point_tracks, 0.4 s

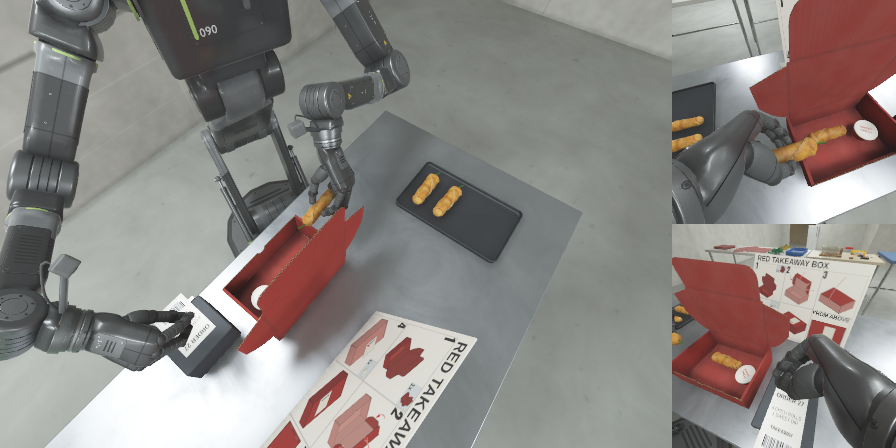R -271 171 562, 34 -1 94, 81 52 -29, 0, tips 15 41 124, 24 50 125, 6 50 125, -10 41 61, -22 40 55. L -36 -44 720, -43 65 62, -78 -62 11, 24, tips 15 -28 124, 23 -67 125, 6 -67 125, -10 -43 56, -22 -42 51. Base. Camera 747, 0 -48 -87
0: (116.7, 343.1, 0.449)
1: (179.6, 315.2, 0.565)
2: (187.0, 321.9, 0.559)
3: (0.015, 0.041, 0.124)
4: (0.024, 0.050, 0.125)
5: (0.006, 0.050, 0.125)
6: (-0.010, 0.041, 0.061)
7: (-0.022, 0.040, 0.055)
10: (342.6, 163.5, 0.645)
11: (311.9, 198.1, 0.722)
12: (326.7, 209.8, 0.718)
13: (0.015, -0.028, 0.124)
14: (0.023, -0.067, 0.125)
15: (0.006, -0.067, 0.125)
16: (-0.010, -0.043, 0.056)
17: (-0.022, -0.042, 0.051)
base: (0.000, 0.000, 0.000)

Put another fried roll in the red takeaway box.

0: (117.0, 343.1, 0.450)
1: (179.7, 315.1, 0.566)
2: (187.2, 321.9, 0.560)
3: (0.015, 0.045, 0.123)
4: (0.023, 0.048, 0.124)
5: (0.006, 0.048, 0.124)
7: (-0.021, 0.040, 0.055)
10: (304.7, 197.4, 0.618)
11: (279.3, 229.3, 0.698)
12: (289.1, 237.7, 0.696)
13: (0.015, -0.036, 0.122)
14: (0.023, -0.064, 0.124)
15: (0.006, -0.063, 0.124)
16: (-0.010, -0.043, 0.057)
17: (-0.021, -0.041, 0.052)
